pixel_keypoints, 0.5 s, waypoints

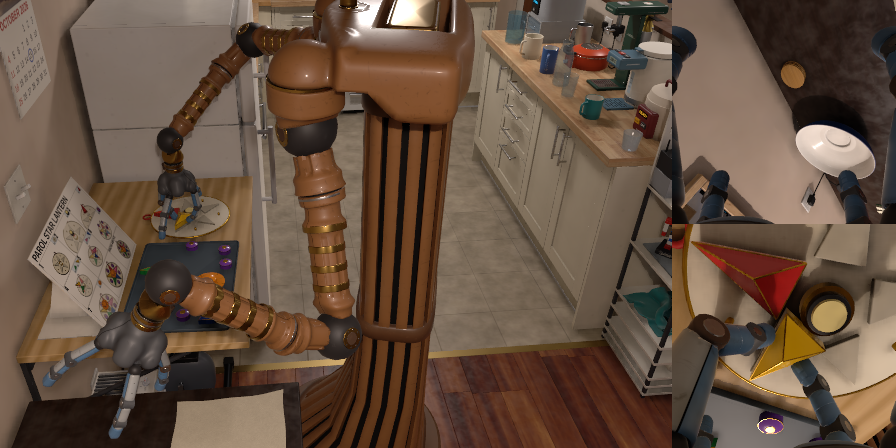R -520 -25 2153, 0 84 55, 97 14 -21, 30, tips 0 -25 178, 138 0 162, 0 25 178, -136 0 163. L -448 310 1256, -53 73 43, 76 20 61, 195, tips 0 110 179, 110 0 179, 0 -110 179, -110 0 179. Base. Camera 1192, 0 -84 -55

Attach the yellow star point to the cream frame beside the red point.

R340435495340481495351483496t500515492i502500498m500478488r497500498 L297674500r500500500 B500500500
